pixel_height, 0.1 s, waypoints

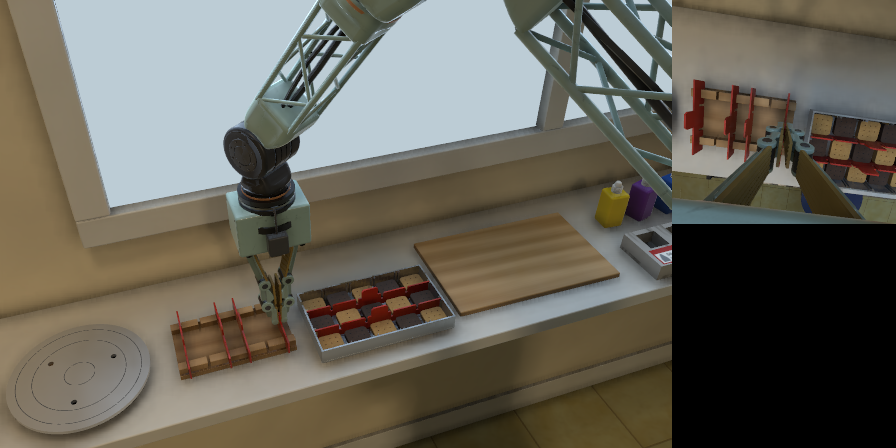R -115 822 851, 0 100 0, 94 0 33, 2. Camera 873, -1 60 80, 100 1 0

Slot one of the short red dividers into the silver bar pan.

R276307053500501500498
